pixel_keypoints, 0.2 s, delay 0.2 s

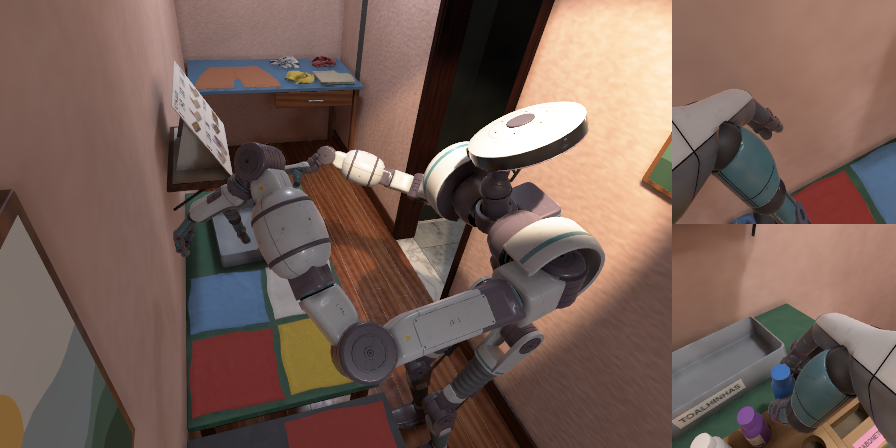R -231 -137 1772, -37 93 -1, -88 -35 33, 24, tips 22 34 153, 30 77 155, 6 80 155. L -294 43 984, -7 78 62, 96 -12 26, 119, tips 22 14 152, 30 -130 154, 6 -130 154. Base. Camera 1110, 7 -78 -62

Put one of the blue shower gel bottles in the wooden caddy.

R456416500449456503444453501t501514497i500491497m500495498 L373465500
